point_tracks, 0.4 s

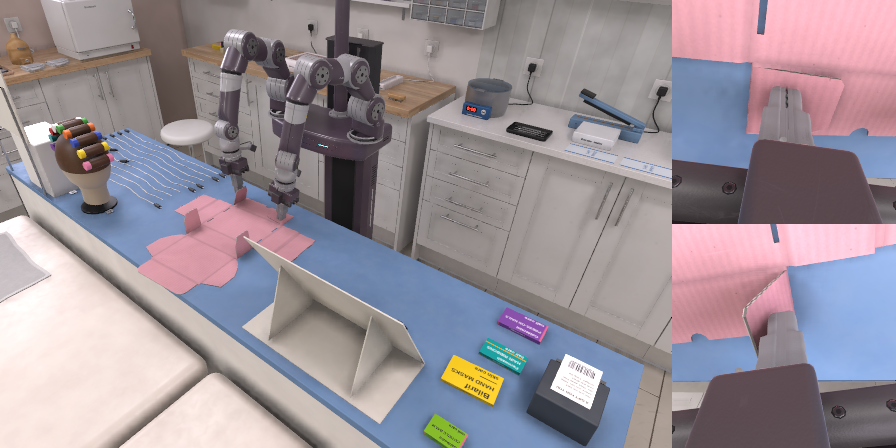R -350 -125 1594, 6 85 53, -83 -25 49, 0. L -188 -29 1523, -16 76 63, -81 -46 35, 0. Base. Camera 860, 2 -82 -57
0: (231.6, 157.5, 1.530)
1: (239.9, 188.9, 1.589)
2: (235.8, 187.7, 1.599)
10: (283.5, 186.1, 1.447)
11: (278.2, 213.1, 1.527)
12: (282.7, 215.8, 1.519)
base: (0.000, 0.000, 0.000)

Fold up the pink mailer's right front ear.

0: (236.0, 166.7, 1.542)
1: (245.9, 197.8, 1.595)
2: (241.9, 197.0, 1.605)
10: (283.4, 187.6, 1.451)
11: (277.6, 214.1, 1.531)
12: (283.2, 217.4, 1.522)
